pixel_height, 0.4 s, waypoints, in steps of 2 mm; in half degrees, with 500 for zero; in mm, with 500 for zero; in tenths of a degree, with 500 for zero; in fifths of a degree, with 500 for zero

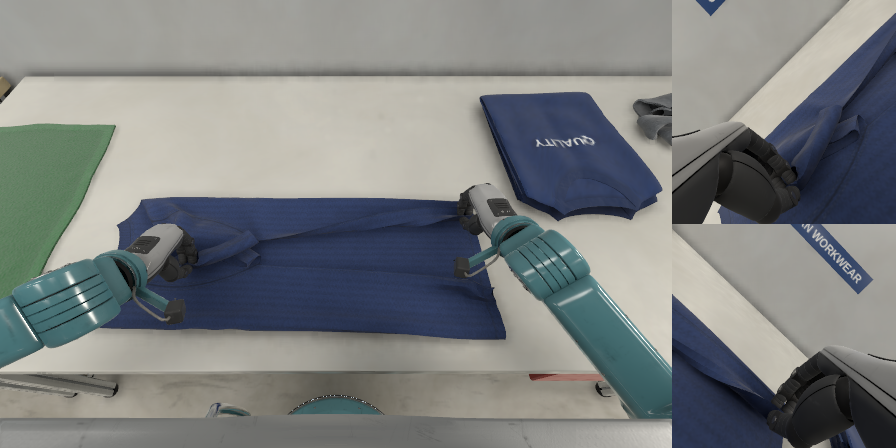R 244 504 339, 0 93 36, 1 -36 93, 2, tips 16 41 122, 20 57 124, 4 58 124. L -253 496 235, 0 99 11, 0 11 -99, 1, tips 16 -41 122, 20 -57 124, 4 -57 124. Base. Head 0 57. Camera 1331, 0 84 54, 100 0 0

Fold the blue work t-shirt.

R465219414494500500516t499489502i501506501m500505501 L186268417492500500516t500511502i501494502m500494501 B500501500 E500499
